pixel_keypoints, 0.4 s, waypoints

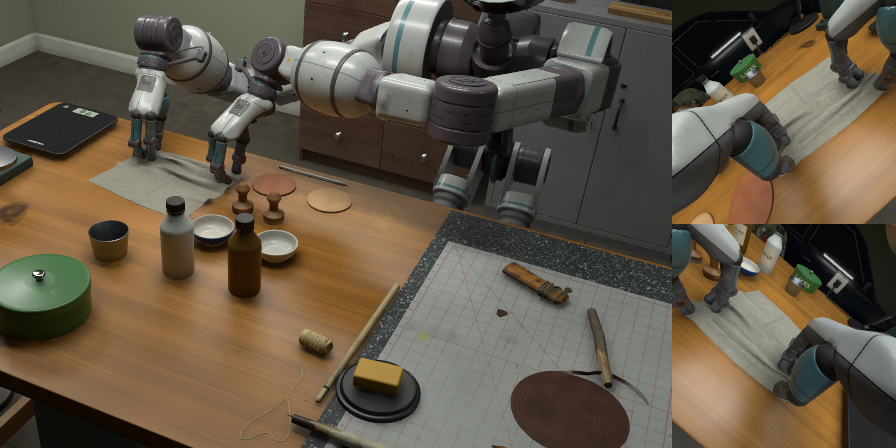R -407 -169 1889, -7 86 51, -20 49 -85, 24, tips 21 35 153, 29 81 156, 6 80 154. L -228 -116 1828, -8 85 52, 59 -38 71, 23, tips 22 -37 154, 30 -80 156, 6 -81 155. Camera 1840, 6 -84 -54

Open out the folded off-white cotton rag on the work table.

R316308505325372512312393498t501484501i501516499m500517501 L397341505409407512384427497t500523499i500484499m500485499
